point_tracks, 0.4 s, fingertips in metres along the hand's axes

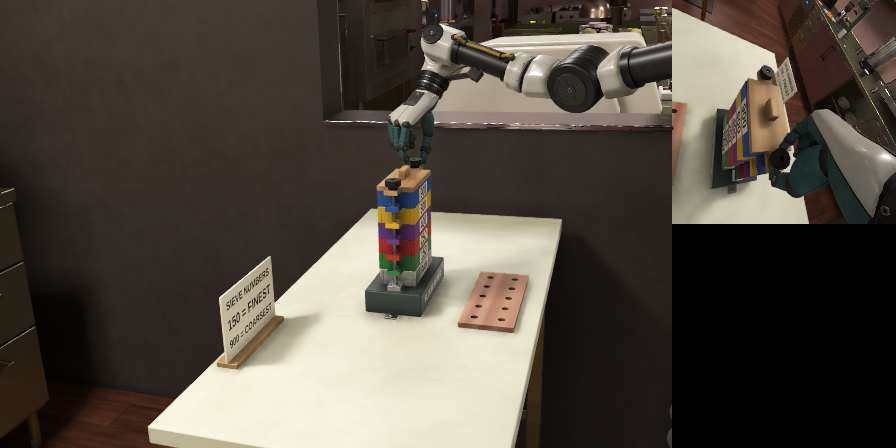R 160 -132 1542, 5 95 31, -79 22 -57, 16, tips 15 24 124, 15 67 126, 7 43 74, -10 40 66, -22 39 59. Base. Camera 1375, -5 -95 -31
0: (412.5, 99.5, 1.505)
1: (420.0, 156.8, 1.553)
2: (406.9, 160.0, 1.532)
3 thumb: (0.015, 0.024, 0.124)
4 index: (0.015, 0.067, 0.126)
5 middle: (0.007, 0.043, 0.074)
6 ring: (-0.010, 0.040, 0.066)
7 little: (-0.022, 0.039, 0.059)
base: (0.000, 0.000, 0.000)

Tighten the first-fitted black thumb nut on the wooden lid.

0: (413.4, 99.9, 1.504)
1: (421.1, 158.0, 1.545)
2: (407.5, 159.6, 1.537)
3 thumb: (0.015, 0.030, 0.123)
4 index: (0.016, 0.059, 0.124)
7 little: (-0.021, 0.039, 0.059)
